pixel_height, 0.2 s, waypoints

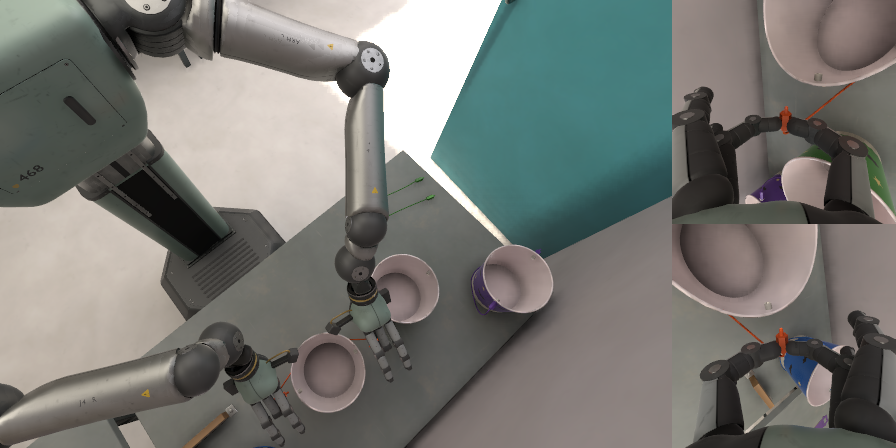R -125 864 -79, 34 83 -44, 35 -55 -76, 4, tips 0 -12 129, 23 77 145, 0 9 131, -23 78 145. L 84 859 32, 23 77 -59, -44 63 64, 4, tips 0 12 129, 23 -83 143, 0 -10 131, -23 -83 143. Base. Camera 1029, -1 94 34, 100 1 0

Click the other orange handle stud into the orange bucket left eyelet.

R280397166500500500496t500522482i500500500m500467468r500500500 L376343170500500500496t500481485i500501501m500530473r500501500 B500500500
